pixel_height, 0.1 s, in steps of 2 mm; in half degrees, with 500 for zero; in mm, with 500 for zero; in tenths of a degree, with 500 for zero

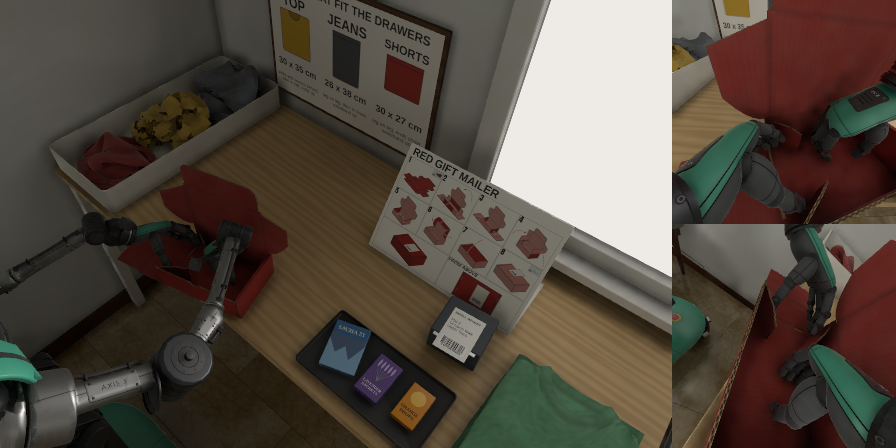R -271 1052 736, 13 98 -13, -70 18 69, 40, tips 15 19 124, 21 74 125, 4 74 126, -12 75 122, -27 77 110. L -381 1028 787, 58 77 -28, -43 0 -90, 86, tips 14 4 125, 21 -96 126, 4 -97 125, -12 -97 122, -28 -98 106. Base. Camera 1854, 1 76 65, 100 -1 0

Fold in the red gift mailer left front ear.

R225278395498500499510t500500500i500519500m500501501l500500500 L170246415500500498501t503501500i501499500m500500500r500500500l500500500 B500500500
